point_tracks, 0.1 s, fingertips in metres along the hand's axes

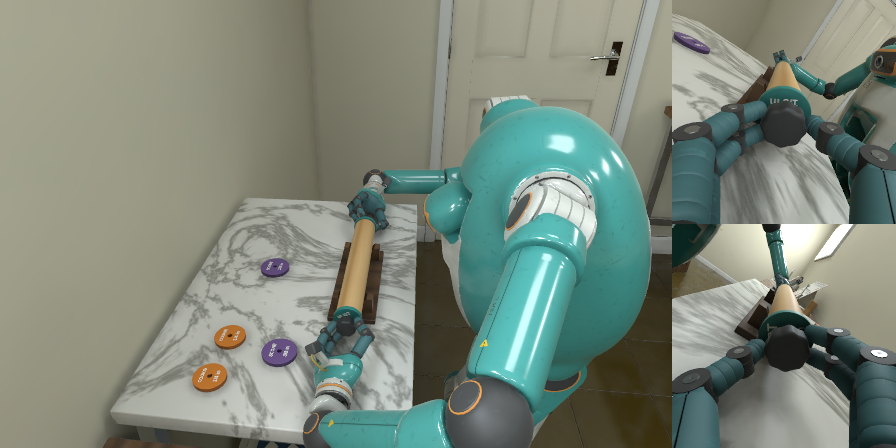R 81 -7 1325, -15 50 -85, -79 -58 -20, 32, tips 0 -24 145, 12 25 147, -12 25 147. L 19 198 980, 14 -52 84, 84 -38 -38, 32, tips 0 26 146, 12 -23 147, -12 -23 147. Base. Camera 721, -3 -86 -51
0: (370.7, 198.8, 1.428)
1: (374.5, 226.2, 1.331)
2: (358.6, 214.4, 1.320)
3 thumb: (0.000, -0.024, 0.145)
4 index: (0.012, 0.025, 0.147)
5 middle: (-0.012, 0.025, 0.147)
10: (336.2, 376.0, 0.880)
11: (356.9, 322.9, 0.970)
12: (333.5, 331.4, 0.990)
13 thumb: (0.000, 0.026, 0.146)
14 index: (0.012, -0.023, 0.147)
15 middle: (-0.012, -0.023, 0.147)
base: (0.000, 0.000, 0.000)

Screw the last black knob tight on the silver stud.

0: (370.8, 198.5, 1.427)
1: (373.2, 222.9, 1.326)
2: (360.0, 217.5, 1.324)
3 thumb: (0.000, -0.021, 0.145)
4 index: (0.012, 0.024, 0.146)
10: (335.9, 375.6, 0.879)
11: (354.4, 326.0, 0.975)
12: (335.6, 328.0, 0.985)
13 thumb: (0.000, 0.025, 0.145)
14 index: (0.012, -0.019, 0.147)
15 middle: (-0.012, -0.020, 0.147)
